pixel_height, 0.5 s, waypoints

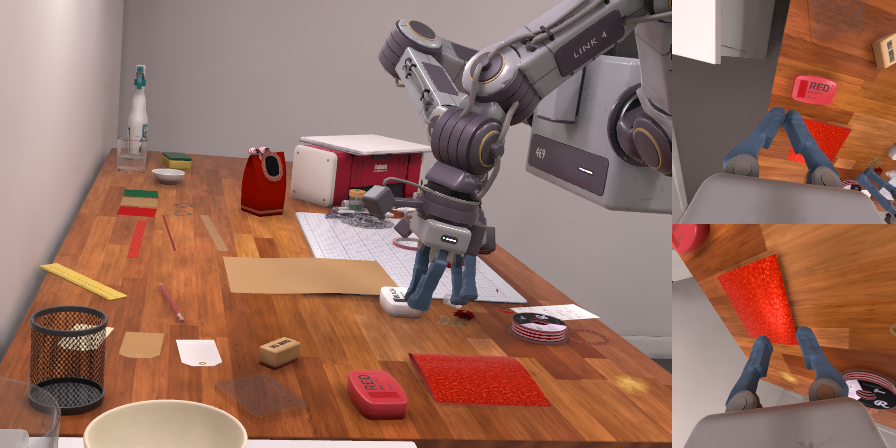R 220 351 1162, 7 88 -47, -13 48 87, 28. L 121 279 892, -17 98 -3, -16 0 99, 0. Base. Camera 439, 2 23 97, 99 -10 0

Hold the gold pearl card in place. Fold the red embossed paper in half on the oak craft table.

R459251137501500500500 L418296160500500500500 B500500500
